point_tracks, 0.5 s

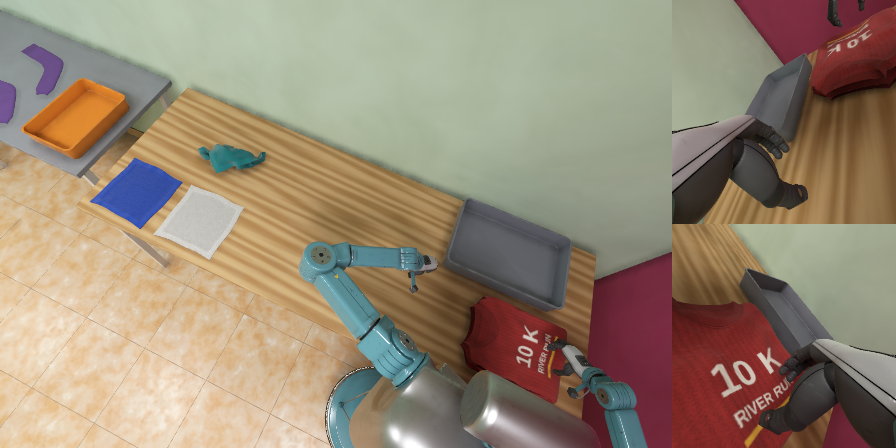R 741 460 1142, -9 44 90, 7 -89 44, 57, tips 15 11 125, 21 83 126, 4 83 125. L 300 174 1208, -8 44 90, -93 29 -22, 52, tips 15 -13 124, 21 -80 125, 4 -80 126. Base. Camera 1296, 8 -44 -90
0: (579.1, 355.6, 1.034)
1: (555.6, 370.9, 1.125)
2: (550.7, 346.5, 1.159)
3: (0.015, 0.011, 0.125)
4: (0.021, 0.083, 0.126)
5: (0.004, 0.083, 0.125)
10: (429.6, 260.0, 1.100)
11: (409.7, 274.6, 1.200)
12: (427.3, 268.1, 1.216)
13: (0.015, -0.013, 0.124)
14: (0.021, -0.080, 0.125)
15: (0.004, -0.080, 0.126)
base: (0.000, 0.000, 0.000)

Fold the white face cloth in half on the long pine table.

0: (578.9, 355.6, 1.034)
1: (555.4, 370.8, 1.124)
2: (550.5, 346.5, 1.158)
10: (429.3, 259.9, 1.100)
11: (409.5, 274.5, 1.199)
12: (427.1, 268.0, 1.215)
15: (0.004, -0.080, 0.125)
base: (-0.051, 0.105, 0.041)
